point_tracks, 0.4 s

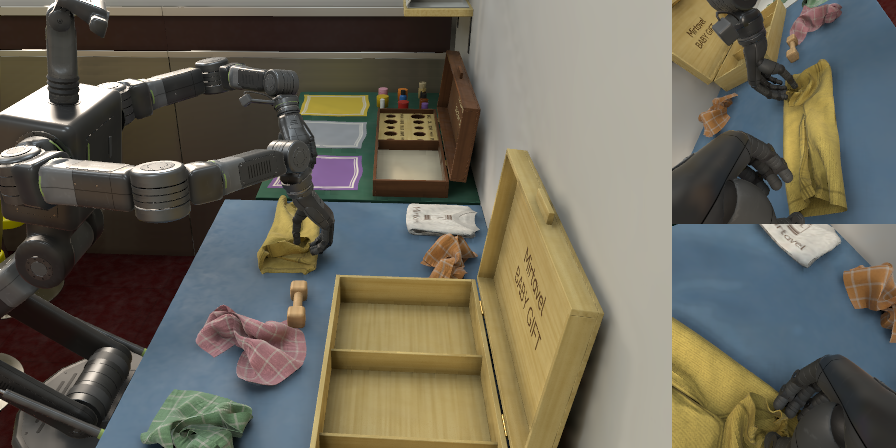R -68 41 1477, -34 82 47, 94 28 19, 22, tips 15 28 124, 21 65 125, 4 65 125, -12 66 122, -28 68 109. L -112 -139 1672, 1 88 47, -38 -43 82, 31, tips 15 -24 124, 21 -70 125, 4 -70 125, -13 -70 122, -28 -72 109. Base. Camera 1561, -1 -88 -47
0: (322.5, 196.9, 1.421)
1: (296.1, 238.8, 1.473)
2: (313.8, 243.9, 1.481)
3: (0.015, 0.028, 0.124)
4: (0.021, 0.065, 0.125)
5: (0.004, 0.065, 0.125)
6: (-0.012, 0.066, 0.122)
7: (-0.028, 0.068, 0.109)
10: (289.1, 123.6, 1.616)
11: (288.1, 164.9, 1.693)
12: (294.5, 172.0, 1.651)
13: (0.015, -0.024, 0.124)
14: (0.021, -0.070, 0.125)
15: (0.004, -0.070, 0.125)
16: (-0.013, -0.070, 0.122)
17: (-0.028, -0.072, 0.109)
base: (0.000, 0.000, 0.000)

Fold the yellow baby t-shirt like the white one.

0: (321.0, 193.9, 1.418)
1: (293.9, 236.3, 1.470)
2: (317.6, 242.2, 1.479)
3: (0.015, 0.022, 0.124)
4: (0.021, 0.072, 0.125)
5: (0.004, 0.072, 0.125)
6: (-0.012, 0.072, 0.122)
7: (-0.028, 0.074, 0.109)
10: (289.1, 124.5, 1.616)
11: (288.2, 166.9, 1.686)
12: (294.7, 171.9, 1.657)
13: (0.016, -0.031, 0.123)
14: (0.021, -0.066, 0.125)
15: (0.004, -0.068, 0.125)
16: (-0.013, -0.068, 0.122)
17: (-0.028, -0.070, 0.109)
